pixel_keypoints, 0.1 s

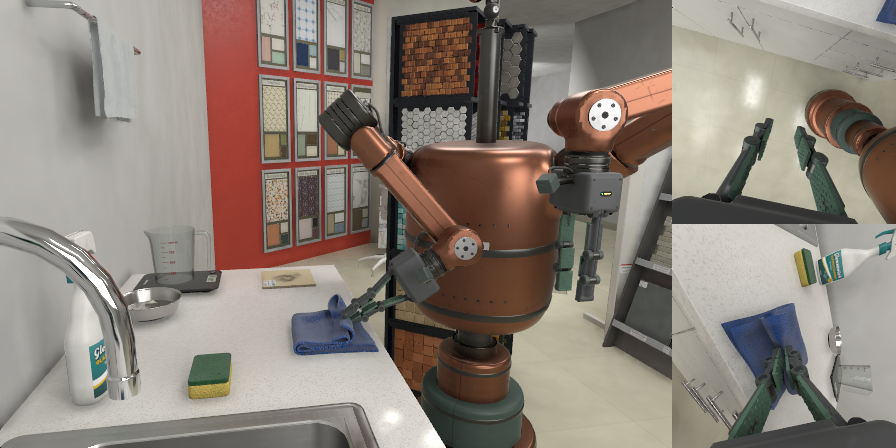R 34 189 961, -83 55 5, -55 -81 -21, 6. L 389 96 752, 0 98 19, -16 -19 97, 40. Camera 421, 0 -98 -19

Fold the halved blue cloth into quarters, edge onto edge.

R568595505524647505518635506 L742478500
